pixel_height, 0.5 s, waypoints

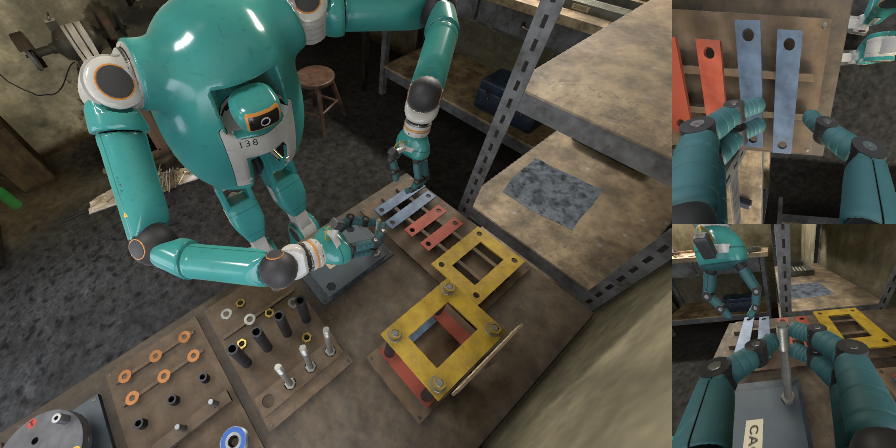R 60 575 421, 82 20 54, 55 0 -84, 7, tips 0 -13 145, 12 11 146, -12 11 147. L 150 626 603, -9 99 -12, -62 4 78, 36, tips 0 27 146, 12 -26 147, -12 -26 147. Base. Camera 705, -4 80 60, 100 5 0

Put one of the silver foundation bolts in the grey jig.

R375227124500500500493t500508497i500492497m500493498 L403181079500500500499t500500499i500500500m500500500
